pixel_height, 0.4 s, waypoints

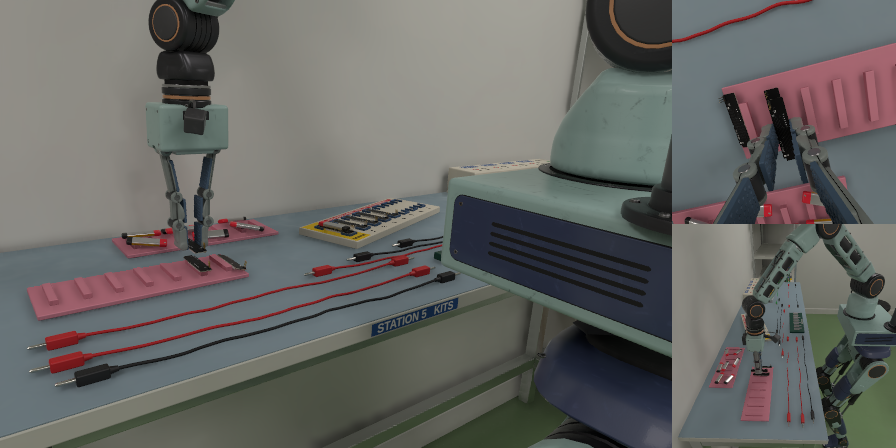R -200 222 708, -1 100 -1, -80 -1 -60, 16. Base. Camera 284, 1 27 96, 100 -4 0

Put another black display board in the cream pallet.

R265209075500490499495 B500500500
